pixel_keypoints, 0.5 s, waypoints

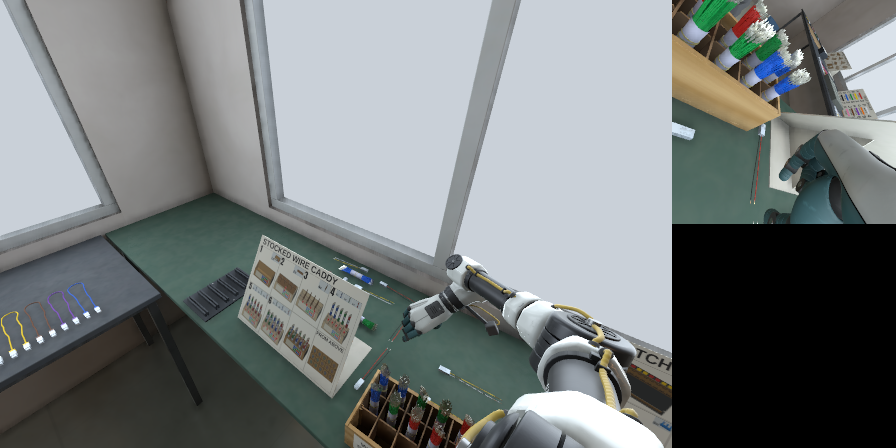R 213 310 800, -26 68 69, -87 14 -47, 19, tips 15 23 124, 15 71 126, 6 43 74, -10 40 66, -21 39 60. Base. Head -40 32. Camera 1573, 0 -85 -53

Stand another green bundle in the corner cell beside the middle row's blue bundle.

R596635500579662498571667503t500500500i500500500m500500500r500500500l500500499 B604478570 E501500
